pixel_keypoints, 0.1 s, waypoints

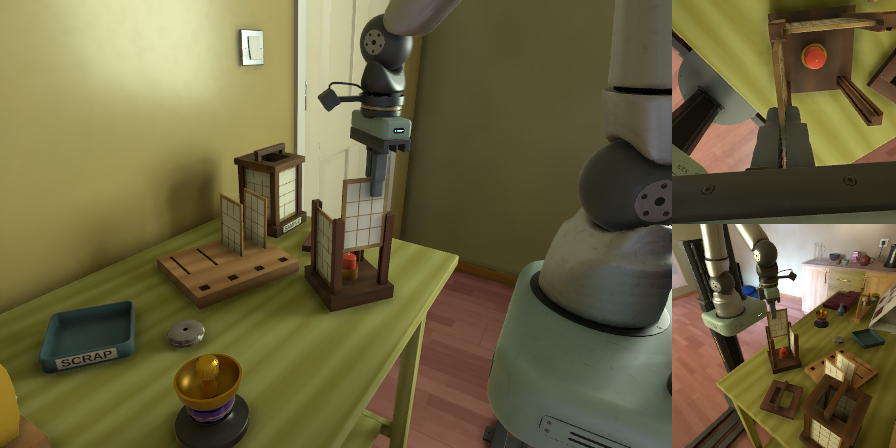R 64 -60 705, -4 92 40, -41 -38 83, 3. Base. Camera 442, 4 -92 -40

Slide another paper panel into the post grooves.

R541376525538482527533477521 B500499500
